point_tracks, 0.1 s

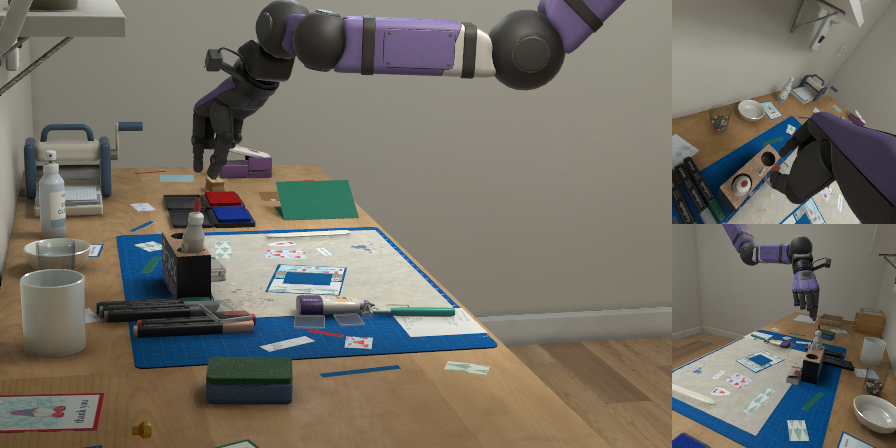R -181 -81 1559, -19 97 14, -56 -23 80, 7, tips 14 29 122, 16 67 123, 7 35 83, -9 31 78, -18 32 70. Camera 1240, 2 -97 -25
0: (220.5, 79.7, 1.542)
1: (209.6, 166.8, 1.548)
2: (200.6, 163.2, 1.569)
3: (0.014, 0.029, 0.122)
4: (0.016, 0.067, 0.123)
5: (0.007, 0.035, 0.083)
6: (-0.009, 0.031, 0.078)
7: (-0.018, 0.032, 0.070)

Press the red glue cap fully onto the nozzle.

0: (227.0, 76.2, 1.520)
1: (214.9, 163.8, 1.542)
2: (202.7, 155.9, 1.566)
3: (0.014, 0.025, 0.122)
4: (0.016, 0.071, 0.123)
5: (0.006, 0.037, 0.087)
6: (-0.009, 0.032, 0.077)
7: (-0.017, 0.033, 0.070)
